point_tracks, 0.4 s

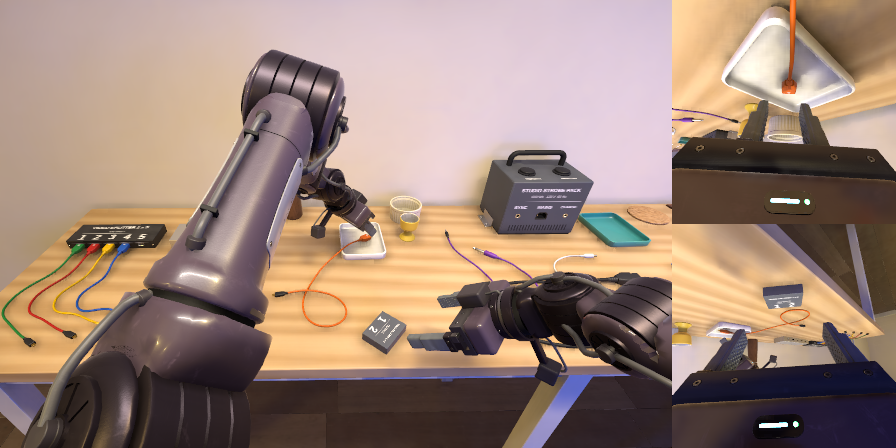R 156 156 556, -58 28 77, -64 44 -64, 94. L 73 7 865, 45 43 78, -65 -44 62, 38. Camera 1386, 0 -83 -56
0: (501.5, 313.3, 0.464)
1: (446.2, 298.8, 0.592)
2: (414.1, 342.1, 0.520)
10: (343.2, 203.6, 0.771)
11: (355.9, 221.0, 0.882)
12: (372.1, 231.2, 0.847)

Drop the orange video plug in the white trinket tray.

0: (501.7, 313.5, 0.463)
1: (446.4, 298.9, 0.592)
2: (414.2, 342.3, 0.519)
10: (342.5, 203.5, 0.733)
11: (358.6, 225.6, 0.841)
12: (373.5, 243.1, 0.786)
